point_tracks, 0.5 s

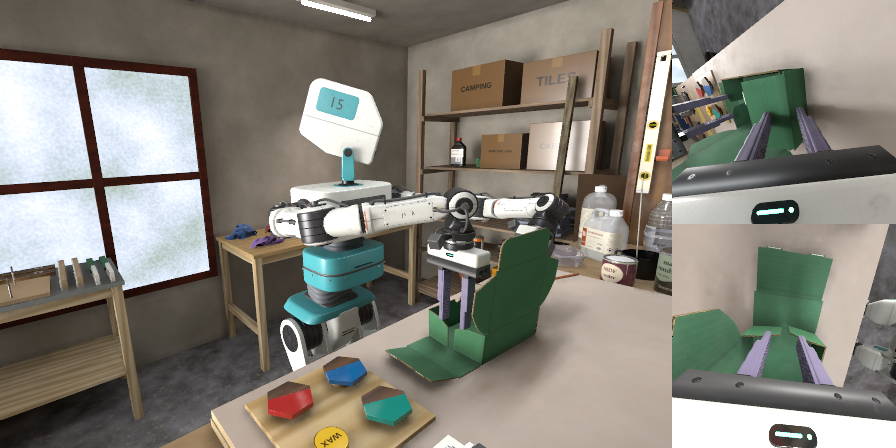R 264 209 795, 3 98 22, -55 -16 82, 45. L 447 175 912, -51 85 -17, 66 50 55, 46. Base. Camera 502, -3 -98 -22
0: (455.7, 265.8, 0.769)
1: (466.0, 322.7, 0.768)
2: (441.8, 311.6, 0.822)
10: (529.3, 251.2, 0.932)
11: (514.8, 296.6, 0.930)
12: (504.6, 286.4, 0.894)
base: (0.000, 0.000, 0.000)

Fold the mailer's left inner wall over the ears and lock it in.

0: (456.3, 269.0, 0.768)
1: (466.3, 326.0, 0.768)
2: (442.0, 314.4, 0.822)
10: (524.8, 261.3, 0.927)
11: (511.9, 307.1, 0.931)
12: (501.4, 299.7, 0.895)
